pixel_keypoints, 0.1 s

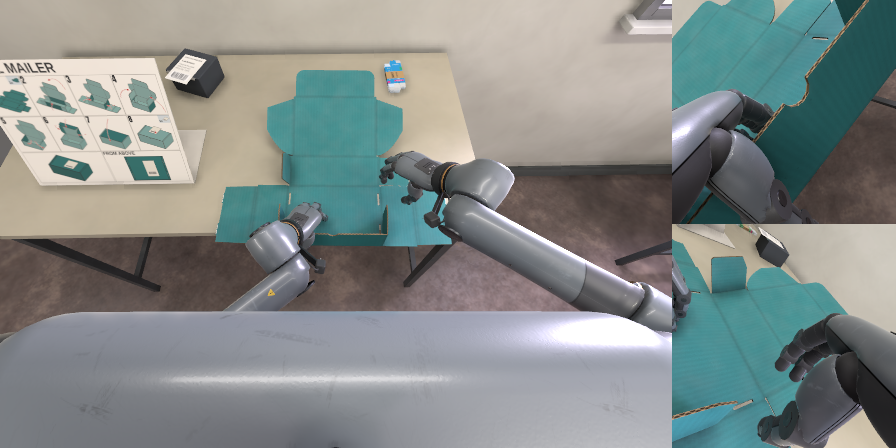R 140 -83 670, -13 27 95, -59 -79 15, 48, tips 17 14 124, 26 79 125, 6 79 125, -16 80 121. L -60 29 723, 0 39 92, -36 86 -37, 96, tips 17 8 122, 29 -106 124, 6 -108 125, -18 -107 121. Base. Head 0 65. Camera 1485, 0 -42 -91

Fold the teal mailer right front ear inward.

R590397534573449534553414521t500500500i500500500m500499500r500500500 L472486524466550512484492520t500500500i500500500m500500501r500500500 B500500500
